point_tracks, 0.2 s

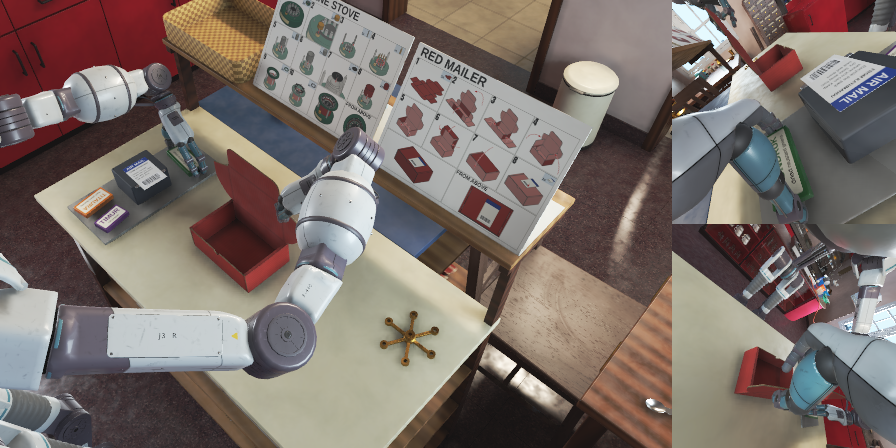R -92 -25 1420, -19 31 93, -91 30 -29, 21, tips 21 29 153, 22 87 155, 9 55 93. L -464 -198 1847, 2 67 75, -67 -54 50, 119, tips 21 21 148, 30 -130 153, 6 -133 153. Base. Camera 1302, 0 -65 -76
0: (303.1, 194.4, 1.308)
1: (304.1, 209.7, 1.426)
2: (287.8, 215.0, 1.414)
3: (0.021, 0.029, 0.153)
4: (0.022, 0.087, 0.155)
5: (0.009, 0.055, 0.093)
10: (175.2, 127.8, 1.757)
11: (171.6, 147.6, 1.882)
12: (196.4, 169.7, 1.812)
13: (0.021, 0.021, 0.148)
14: (0.030, -0.130, 0.153)
15: (0.006, -0.133, 0.153)
base: (0.000, 0.000, 0.000)

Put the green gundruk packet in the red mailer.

0: (303.2, 194.1, 1.309)
1: (304.2, 209.5, 1.426)
2: (287.9, 214.7, 1.415)
10: (175.3, 128.5, 1.759)
11: (171.5, 147.9, 1.883)
12: (196.3, 170.4, 1.814)
13: (0.021, 0.022, 0.147)
15: (0.006, -0.128, 0.154)
